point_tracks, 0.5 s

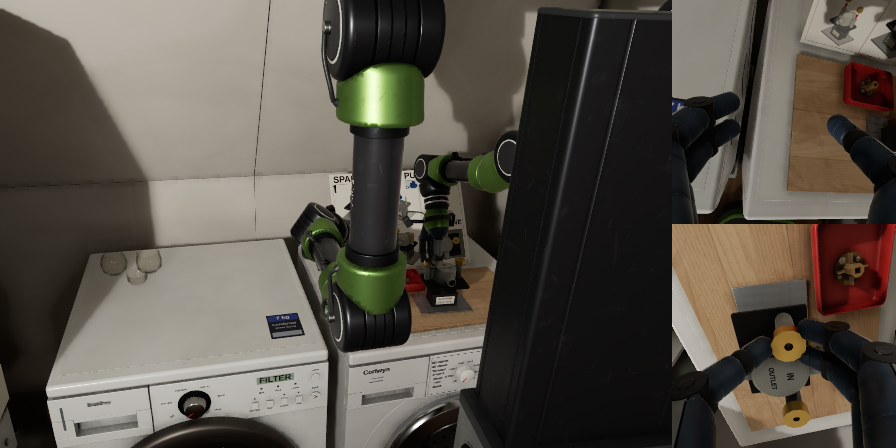R 243 94 1407, -4 88 47, -16 -47 87, 17, tips 0 -16 144, 12 19 146, -12 18 146. L 10 80 1296, -6 41 91, 95 -26 18, 67, tips 0 43 146, 12 -41 146, -12 -42 147. Base. Camera 772, 3 -92 -40
0: (435.4, 218.3, 1.350)
1: (431.5, 263.4, 1.391)
2: (427.1, 255.7, 1.423)
3: (0.000, -0.016, 0.144)
4: (0.012, 0.019, 0.146)
5: (-0.012, 0.018, 0.146)
10: (343.3, 236.9, 1.187)
11: (356.7, 251.8, 1.304)
12: (321.9, 261.7, 1.288)
13: (0.000, 0.043, 0.146)
14: (0.012, -0.041, 0.146)
15: (-0.012, -0.042, 0.147)
base: (0.000, 0.000, 0.000)

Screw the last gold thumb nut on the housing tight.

0: (430.9, 217.5, 1.353)
1: (424.5, 261.0, 1.399)
2: (431.8, 258.9, 1.409)
3: (0.000, -0.009, 0.141)
4: (0.012, 0.009, 0.143)
5: (-0.012, 0.009, 0.144)
10: (343.4, 236.9, 1.186)
11: (356.9, 251.8, 1.303)
12: (321.8, 261.7, 1.287)
14: (0.012, -0.042, 0.147)
15: (-0.012, -0.043, 0.147)
